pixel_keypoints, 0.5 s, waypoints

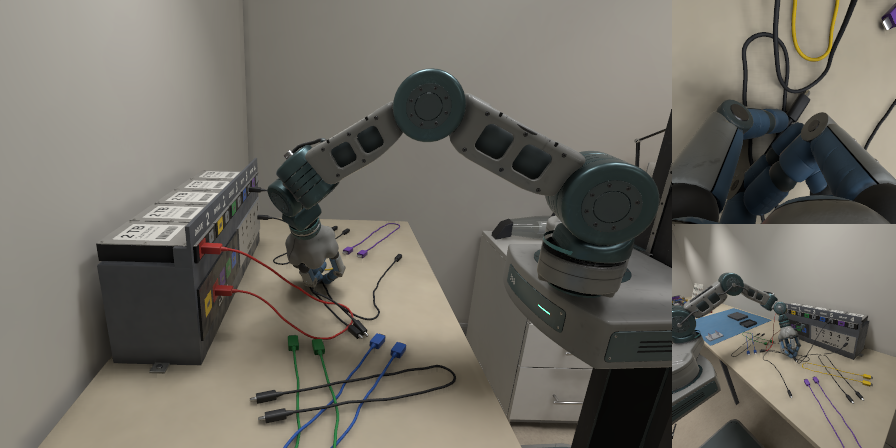R -32 117 928, 16 67 72, 92 15 -35, 0, tips 0 -8 156, -23 0 95, 0 11 156, 16 0 125. Base. Camera 434, 3 -94 -33

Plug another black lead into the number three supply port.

R474513489482566488488568491t500513492i499500503m500491494r504500495 B500500500
